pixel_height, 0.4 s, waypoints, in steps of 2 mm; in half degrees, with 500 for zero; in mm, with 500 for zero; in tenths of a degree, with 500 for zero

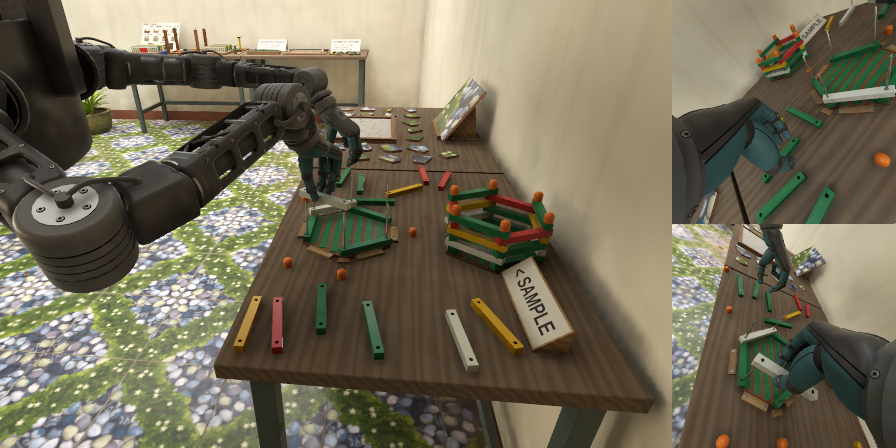R -37 348 772, 1 100 -1, 59 0 81, 11, tips 15 33 124, 24 59 126, 6 59 126, -10 43 56. L 15 389 1076, 0 100 -1, -87 0 49, 27, tips 15 -26 124, 24 -68 125, 6 -68 125, -10 -40 66. Base. Camera 1280, 0 48 88, 100 1 0

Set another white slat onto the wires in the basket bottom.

R319191466500500500489t501517494i498491497m500491496r500499500 L347160433501471500501t500499500i500499500m500499500r500500500 B500500500
